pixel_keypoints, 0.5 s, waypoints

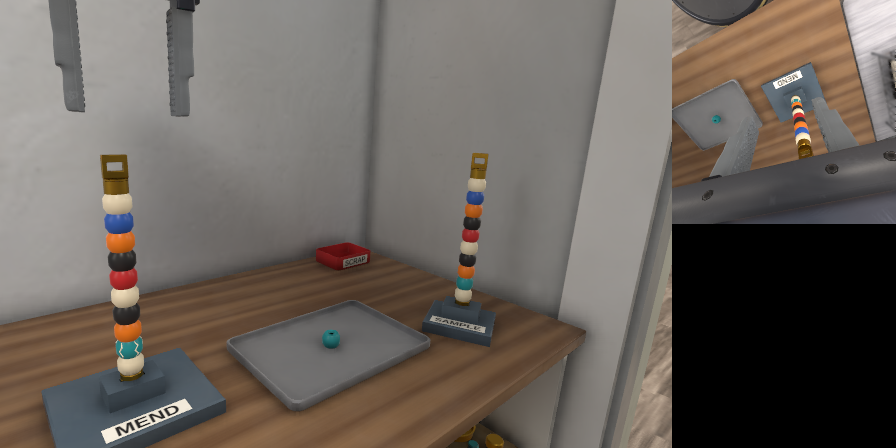R -148 -91 307, -5 97 24, -85 9 -53, 57. Base. Camera 314, 4 -97 -24

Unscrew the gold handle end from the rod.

R255102706308299668225290713 B500500500
